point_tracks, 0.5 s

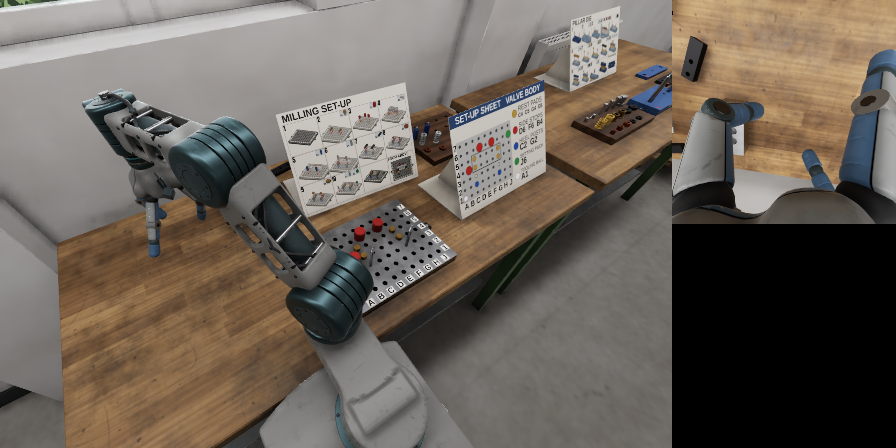R -375 -25 743, 6 65 76, -99 -2 10, 81, tips 0 -48 158, 124 0 138, 0 51 158, -124 0 138. Base. Head -31 49. Camera 1545, 0 -66 -75
0: (154.9, 174.6, 0.652)
1: (199.9, 213.0, 0.738)
2: (160.6, 212.3, 0.748)
3: (0.000, -0.048, 0.158)
4: (0.124, 0.000, 0.138)
5: (0.000, 0.051, 0.158)
6: (-0.124, 0.000, 0.138)
base: (0.000, 0.000, 0.000)
head: (-0.545, 0.848)

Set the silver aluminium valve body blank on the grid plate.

0: (184.2, 161.9, 0.720)
1: (222.5, 193.6, 0.817)
2: (186.8, 202.9, 0.805)
3: (0.000, -0.046, 0.157)
4: (0.124, 0.000, 0.137)
5: (0.000, 0.047, 0.158)
6: (-0.123, 0.000, 0.138)
head: (-0.543, 0.847)
